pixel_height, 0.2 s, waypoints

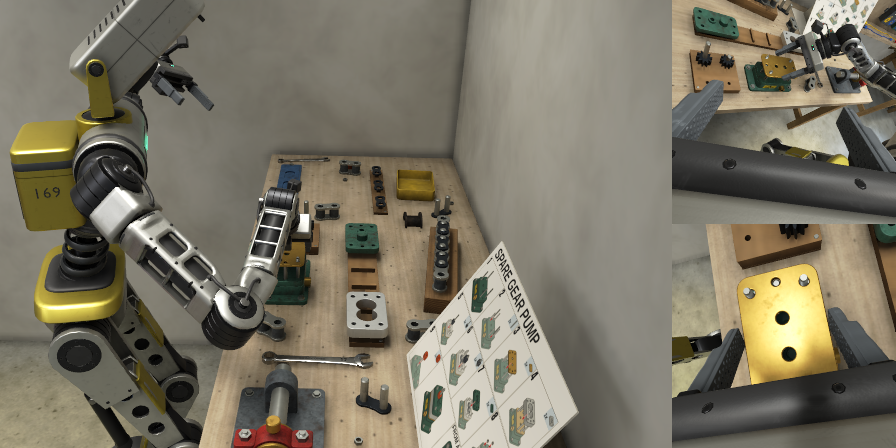R -93 728 1270, 1 79 61, 100 0 -1, 81. L -327 477 1509, 69 47 -54, -40 -37 -84, 110. Base. Camera 826, 1 47 88, 100 -2 0

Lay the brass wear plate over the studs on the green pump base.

R286247092500500500490 L193101349 B500500500
